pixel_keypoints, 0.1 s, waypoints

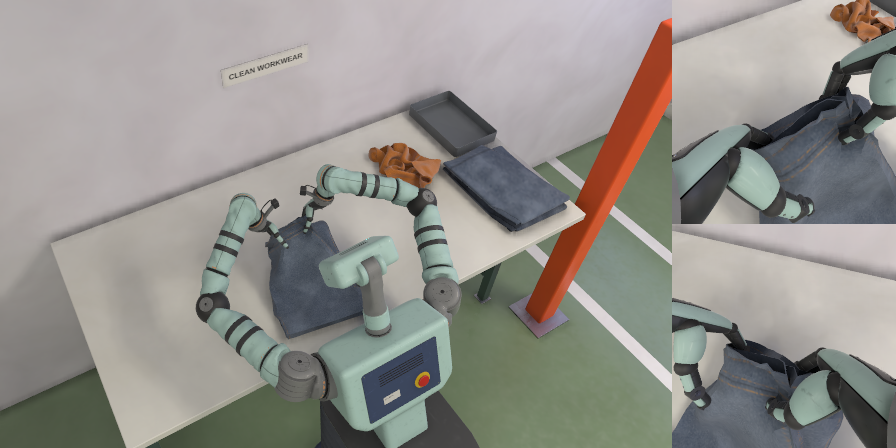R -95 18 1842, -25 96 11, -29 -18 94, 19, tips 15 31 103, 17 72 108, 3 52 107. L -158 59 1833, 65 72 24, 20 14 -97, 49, tips 13 -7 105, 18 -66 105, 3 -71 105. Base. Camera 1554, 3 -66 -75

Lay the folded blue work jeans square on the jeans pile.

R478450500469508503467506496t499510496i500501499m501488495 L421485500449530502446524497t500498500i500505500m500505500 B500499500
